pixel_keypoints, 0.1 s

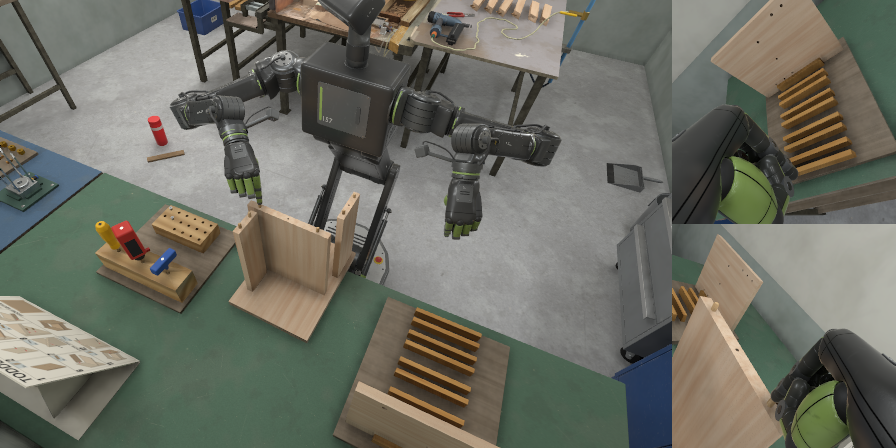R -189 -60 905, 14 85 51, 27 46 -85, 0, tips 21 44 80, 17 50 125, 6 44 75, -10 40 66, -22 39 60. L 269 20 895, 4 65 76, 17 -75 64, 0, tips 21 -44 81, 18 -47 124, 6 -43 74, -9 -40 66, -22 -39 60. Base. Camera 1778, 6 -64 -77

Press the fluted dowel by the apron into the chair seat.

R409389488421457493422462493t500500500i501495498m500500500r500500500l500500500 L621461498610508499610518499t500500500i500500500m501500500r500500500l500500500 B500500500
